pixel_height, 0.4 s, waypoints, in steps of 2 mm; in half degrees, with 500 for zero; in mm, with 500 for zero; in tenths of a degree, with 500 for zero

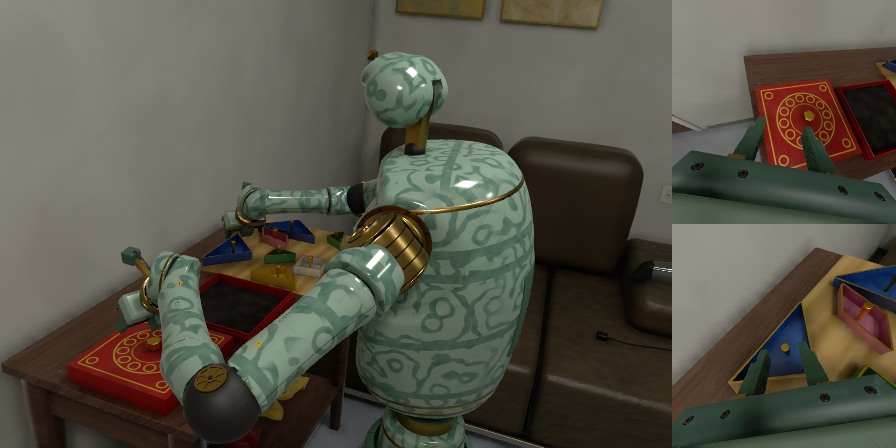R -250 675 1558, -33 71 62, 88 -1 48, 40. L -332 590 927, -49 72 50, 72 1 70, 50. Base. Camera 1529, 2 37 93, 100 -6 0

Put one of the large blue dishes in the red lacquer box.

R233238413501501499500 L136320469 B500500500
